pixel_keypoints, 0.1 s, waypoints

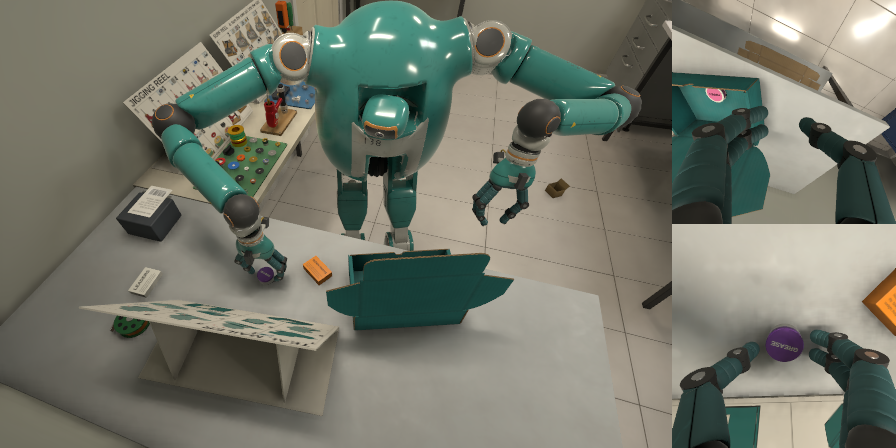R -187 124 907, 4 64 77, 98 10 -14, 55, tips 0 -36 145, 12 36 146, -12 36 146. L 365 -16 805, -8 79 61, 100 4 8, 34, tips 0 26 145, 12 -25 147, -12 -25 146. Base. Camera 1580, -4 -64 -77

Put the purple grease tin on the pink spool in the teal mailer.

R419531509417570506440574509t500507500i500494500m500494500 L676420499666489500647488500t500500500i500500500m500499500 B500501500
